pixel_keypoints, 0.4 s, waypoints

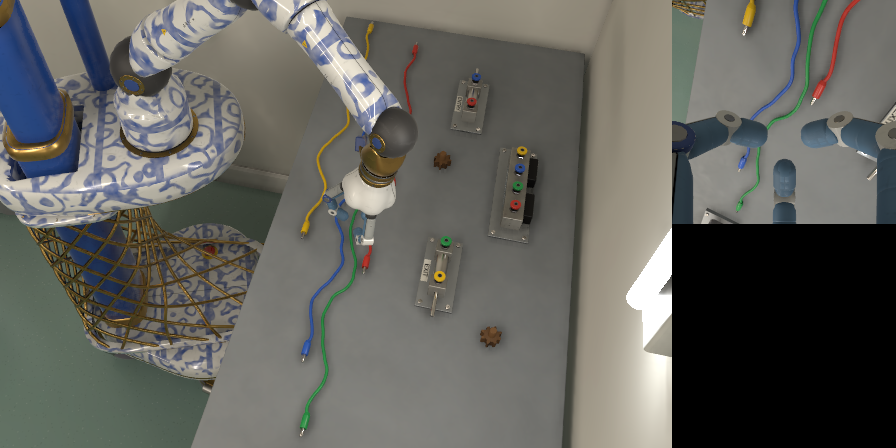R 33 -1 1256, -20 53 82, 92 40 -3, 29, tips 0 -22 133, 20 11 132, -19 11 132. Base. Camera 1174, 0 -58 -82

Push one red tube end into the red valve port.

R534439500503489500531507500t500500500i499500500m500500500 B533503500
